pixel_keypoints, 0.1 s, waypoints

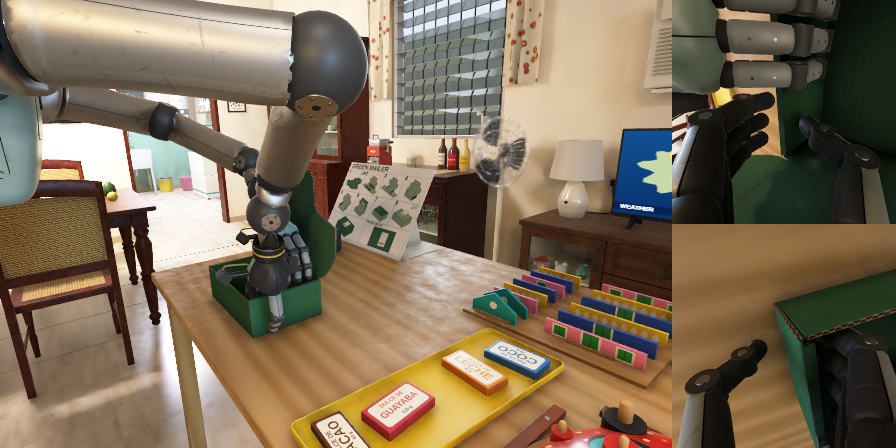R -135 189 785, -7 89 45, -45 -43 78, 33, tips 0 -26 145, 23 25 146, 0 25 146, -23 24 146. L -89 117 831, 36 85 -40, -28 50 82, 30, tips 0 25 145, 23 -18 145, 0 -23 147, -23 -23 147. Base. Camera 411, -4 -97 -25

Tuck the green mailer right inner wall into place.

R432564498437652497428624502t500499500i500500500m500501500r500499500 L442509501456587503460572497t500501500i500496501m500500500r500500500 B500500500
